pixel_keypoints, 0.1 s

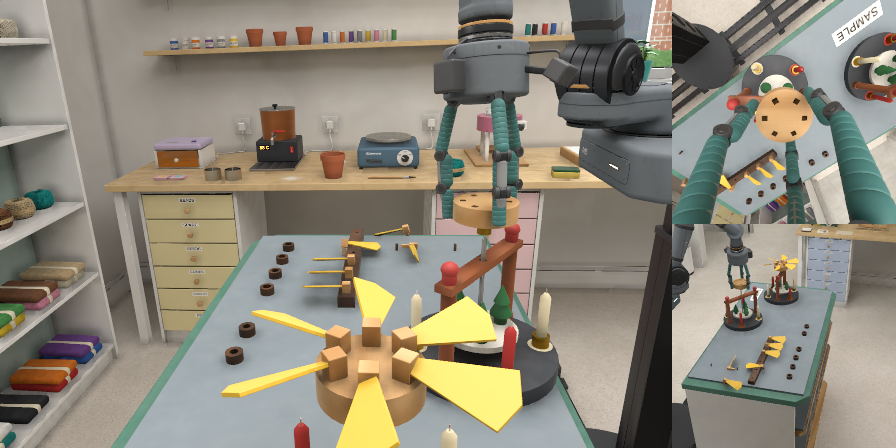R 189 -18 638, 5 98 17, 4 16 -99, 79. Base. Camera 1256, -4 -94 -33

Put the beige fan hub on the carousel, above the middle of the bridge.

R648341503636477497661493509 B500500500
